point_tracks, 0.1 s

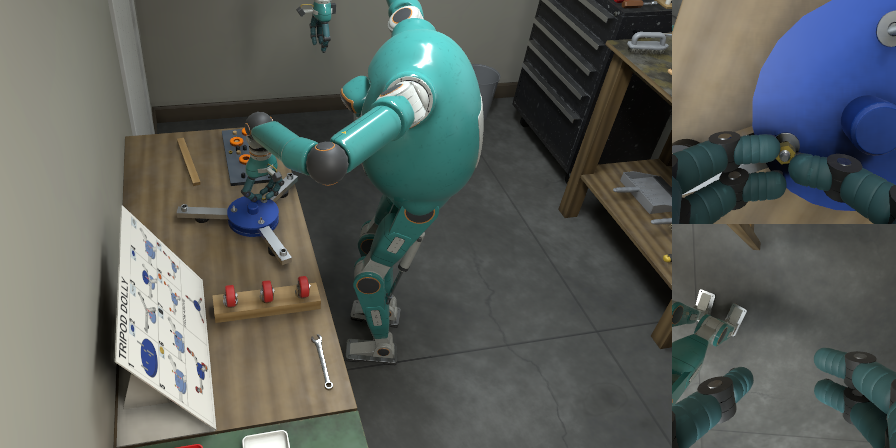R -51 -598 2163, -5 75 66, -35 -63 69, 40, tips 0 -29 145, 12 28 146, -12 28 146. L -203 -72 1810, -4 75 66, -80 37 -47, 3, tips 0 12 130, 12 -11 131, -12 -6 130. Base. Camera 1187, 5 -75 -66
0: (321.0, 7.7, 2.084)
1: (322.7, 46.7, 2.142)
2: (316.7, 38.9, 2.184)
3: (0.000, -0.029, 0.145)
4: (0.012, 0.028, 0.146)
5: (-0.012, 0.028, 0.146)
10: (260.2, 161.8, 1.732)
11: (258.4, 198.4, 1.805)
12: (265.4, 195.5, 1.816)
13: (0.000, 0.012, 0.130)
14: (0.012, -0.011, 0.131)
15: (-0.012, -0.006, 0.130)
base: (0.000, 0.000, 0.000)

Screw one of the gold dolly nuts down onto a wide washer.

4: (0.012, 0.027, 0.146)
10: (260.4, 162.1, 1.730)
11: (258.4, 197.7, 1.807)
12: (265.3, 196.1, 1.814)
13: (0.000, 0.005, 0.126)
14: (0.012, -0.002, 0.126)
15: (-0.012, -0.002, 0.128)
